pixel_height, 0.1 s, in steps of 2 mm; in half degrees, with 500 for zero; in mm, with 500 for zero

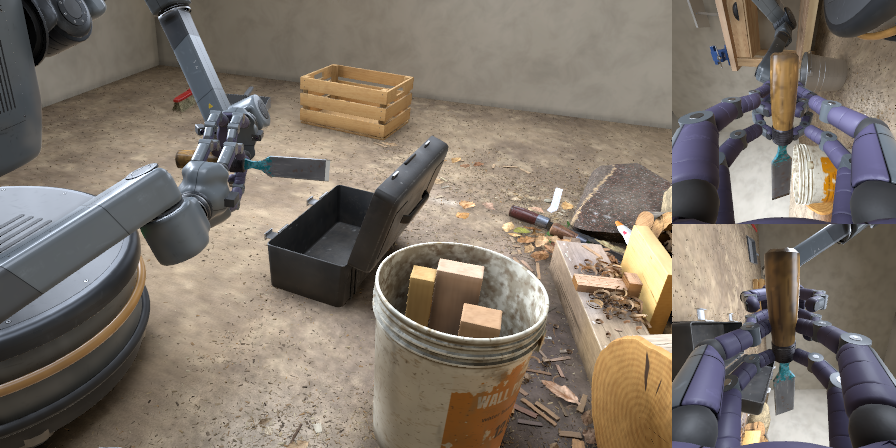R -183 417 989, 12 0 99, 0 -100 0, 25, tips 22 -22 175, 22 22 175, -22 19 175, -22 -20 175. L -202 418 1025, -8 0 -100, -2 100 1, 60, tips 22 40 176, 22 -39 176, -22 -39 176, -22 39 176. Camera 814, 2 47 88, 100 -4 0

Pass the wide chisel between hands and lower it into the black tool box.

R227164199500500500485t500532485i500454473m500456474r500544474 L218159198500499500491t500495500i500505500m500505500r500495500
